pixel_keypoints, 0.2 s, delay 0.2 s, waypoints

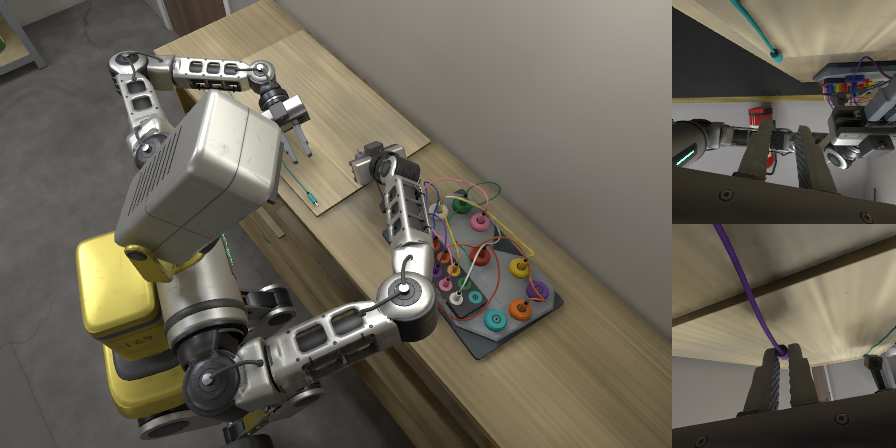R 63 -153 1110, -28 -29 92, -91 38 -16, 11. L -77 -151 1059, 44 87 -22, 89 -45 -3, 24. Base. Camera 928, -1 -51 -86

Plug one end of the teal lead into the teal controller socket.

R562430408545426423539435425 L441338485474399491457413489 B500500500
